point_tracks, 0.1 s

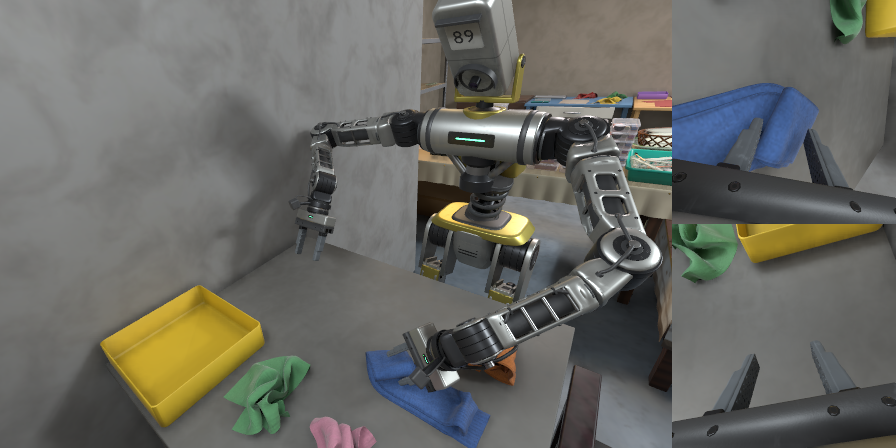R -83 85 952, -24 97 6, -78 -23 59, 60. L 134 301 691, -47 52 71, -36 -85 38, 48. Base. Camera 637, -8 -89 -45
0: (316.2, 212.1, 0.945)
1: (316.7, 256.1, 0.929)
2: (296.8, 248.4, 0.975)
10: (438.1, 352.2, 0.605)
11: (391.5, 349.3, 0.704)
12: (405.5, 382.2, 0.678)
base: (0.000, 0.000, 0.000)

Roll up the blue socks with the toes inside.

0: (316.3, 212.2, 0.945)
1: (316.7, 256.1, 0.928)
2: (296.8, 248.5, 0.975)
10: (436.7, 342.5, 0.604)
11: (392.7, 348.7, 0.699)
12: (408.3, 381.3, 0.665)
